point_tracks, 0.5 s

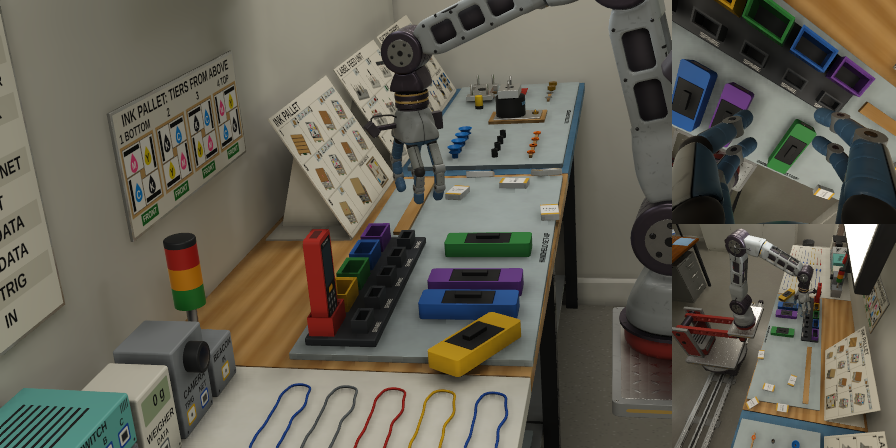R 150 -64 1760, 10 94 32, -30 -28 91, 68, tips 18 -42 147, 18 42 147, -18 42 146, -18 -41 146. Base. Camera 1506, -11 -94 -33
0: (412.8, 122.5, 1.721)
1: (427.4, 193.4, 1.720)
2: (409.1, 181.4, 1.800)
3: (0.018, -0.042, 0.147)
4: (0.018, 0.042, 0.147)
5: (-0.018, 0.042, 0.146)
6: (-0.018, -0.041, 0.146)
base: (0.000, 0.000, 0.000)

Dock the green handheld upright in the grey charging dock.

0: (438.4, 152.5, 1.812)
1: (439.5, 221.4, 1.812)
2: (446.6, 205.6, 1.891)
5: (-0.018, 0.041, 0.146)
